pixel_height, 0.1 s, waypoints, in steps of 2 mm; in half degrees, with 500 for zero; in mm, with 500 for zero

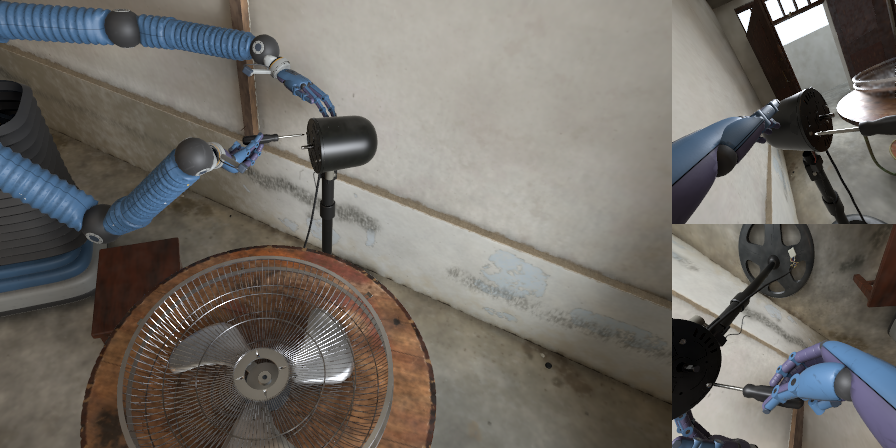R -175 782 1032, 57 -5 82, -17 97 18, 18, tips 15 26 144, 24 57 142, 6 61 143, -9 36 58. L -64 797 1157, 18 84 -51, -83 41 38, 6, tips 62 -120 84, 26 -136 133, 1 -146 137, -19 -135 133. Camera 1616, 3 73 68, 100 -5 0

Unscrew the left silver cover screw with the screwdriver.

R257141416540501513486t499515500i499496499m500489495r500500500 L300120409501500499500t500499500i500500500m500500500r501501501
